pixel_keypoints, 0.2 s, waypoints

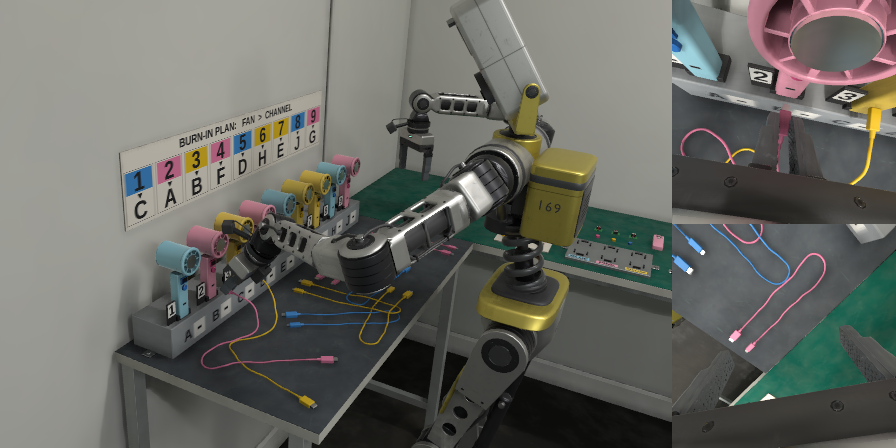R 233 -161 1923, -6 92 38, -46 -36 81, 110. L -237 139 1417, -57 61 55, 46 -32 83, 11. Base. Camera 808, 6 -92 -39

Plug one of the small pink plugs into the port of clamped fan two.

R580361500 L417542502392585499387591505 B500500500
